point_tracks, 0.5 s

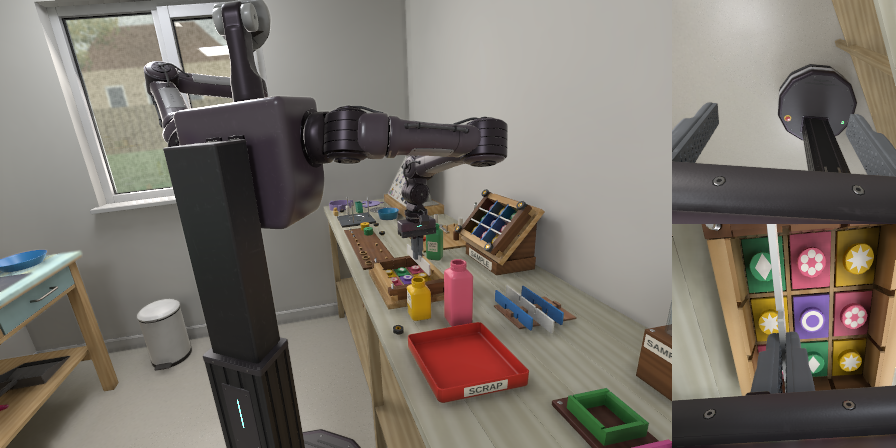R 265 101 1094, 10 95 29, -98 14 -11, 3. L -253 -213 1269, 10 95 29, 91 3 -41, 110. Base. Camera 552, -10 -95 -30
0: (415.3, 218.8, 1.059)
1: (420.0, 253.5, 1.095)
2: (413.1, 254.6, 1.093)
10: (262.7, 133.6, 1.233)
11: (282.4, 165.7, 1.242)
12: (253.9, 166.9, 1.296)
base: (0.000, 0.000, 0.000)

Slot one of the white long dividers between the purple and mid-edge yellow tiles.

0: (412.4, 222.1, 1.068)
1: (416.7, 256.6, 1.104)
2: (410.7, 257.5, 1.102)
10: (262.7, 133.5, 1.233)
11: (282.4, 165.6, 1.241)
12: (253.8, 166.9, 1.295)
